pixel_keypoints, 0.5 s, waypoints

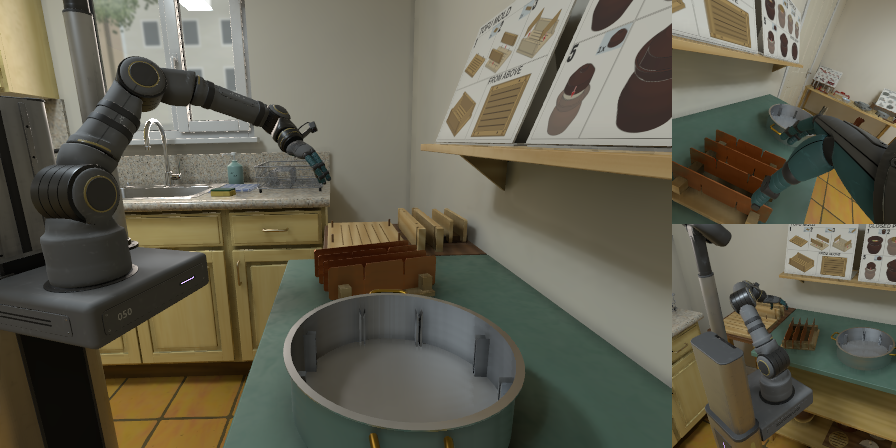R -33 -110 858, 51 84 17, 18 9 -98, 74, tips 13 -6 104, 20 79 106, 5 83 105. Base. Camera 345, -2 -97 -23

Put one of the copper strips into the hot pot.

R486401477509467462514468494t500517500i500485500m500484500 B500500500
